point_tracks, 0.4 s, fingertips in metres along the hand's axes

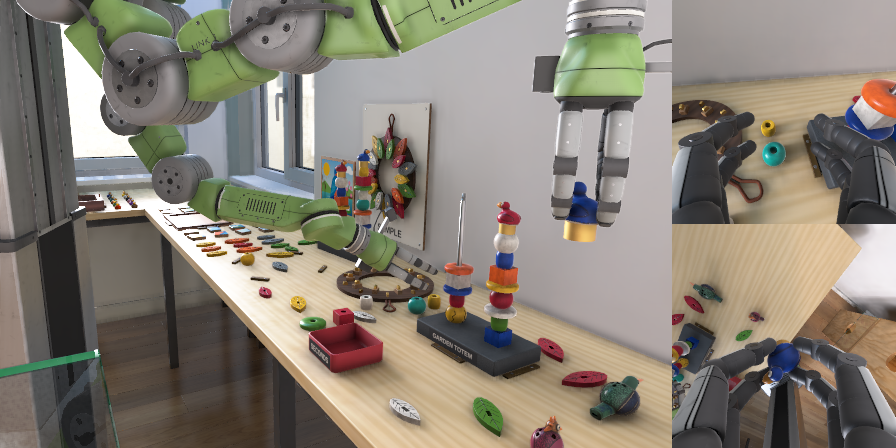R 229 -16 465, -1 98 22, -42 20 -89, 17, tips 18 -15 144, 18 18 146, -18 13 144, -18 -16 144. L 173 102 1068, 81 44 39, 34 21 -92, 65, tips 18 40 147, 18 -41 147, -18 -41 147, -18 41 147. Base. Camera 1191, 1 -98 -22
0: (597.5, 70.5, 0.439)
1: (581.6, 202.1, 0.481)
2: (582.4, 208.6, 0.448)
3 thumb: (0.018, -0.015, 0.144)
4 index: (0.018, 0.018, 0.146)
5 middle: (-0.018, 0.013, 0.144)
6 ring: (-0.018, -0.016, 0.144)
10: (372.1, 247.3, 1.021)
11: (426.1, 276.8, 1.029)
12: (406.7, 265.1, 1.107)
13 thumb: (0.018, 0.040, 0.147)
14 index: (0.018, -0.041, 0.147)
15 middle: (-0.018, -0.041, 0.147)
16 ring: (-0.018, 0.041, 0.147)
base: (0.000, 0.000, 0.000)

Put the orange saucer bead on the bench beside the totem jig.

0: (598.0, 70.3, 0.439)
1: (582.2, 203.2, 0.475)
2: (582.7, 207.1, 0.455)
3 thumb: (0.019, -0.009, 0.142)
4 index: (0.018, 0.001, 0.139)
5 middle: (-0.018, 0.006, 0.142)
6 ring: (-0.018, -0.001, 0.137)
10: (376.2, 233.9, 0.922)
11: (433.9, 263.5, 0.948)
12: (406.5, 252.3, 1.021)
13 thumb: (0.018, 0.041, 0.147)
